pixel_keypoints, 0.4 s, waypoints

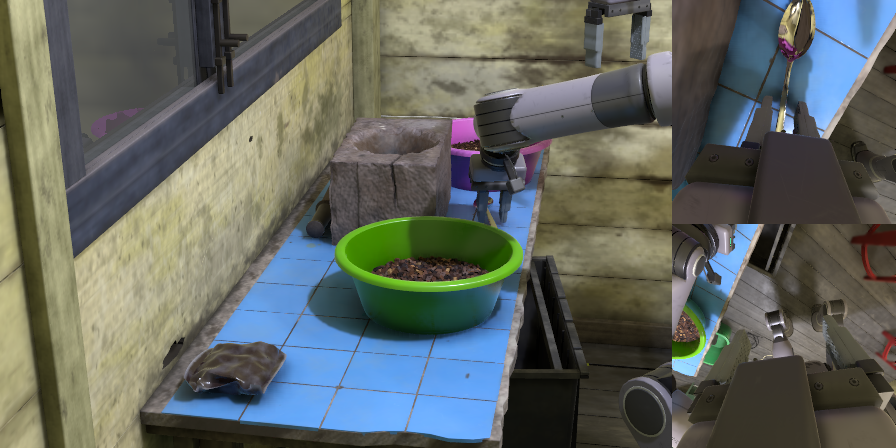R 472 -284 1889, 3 94 35, 85 -21 49, 94. L 290 -19 2079, -1 77 64, 100 -2 3, 30. Camera 747, -3 -94 -35

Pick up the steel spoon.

R781145500 L659411501666488501642488501
